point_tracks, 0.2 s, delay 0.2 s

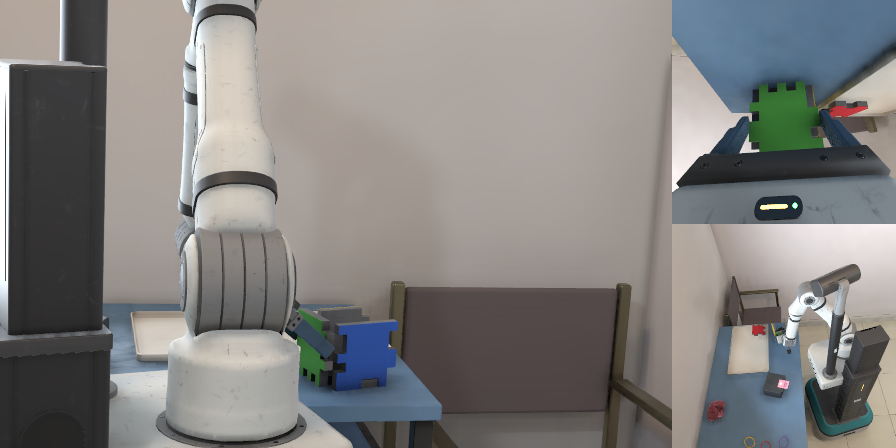R -40 168 1639, 64 63 43, -44 -16 88, 96. Base. Camera 1278, 5 -99 -16
0: (252.2, 288.1, 1.587)
1: (324.7, 348.0, 1.588)
2: (291.3, 328.3, 1.691)
base: (0.000, 0.000, 0.000)

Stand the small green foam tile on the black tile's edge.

0: (252.2, 290.7, 1.588)
1: (324.6, 350.7, 1.589)
2: (291.3, 330.8, 1.691)
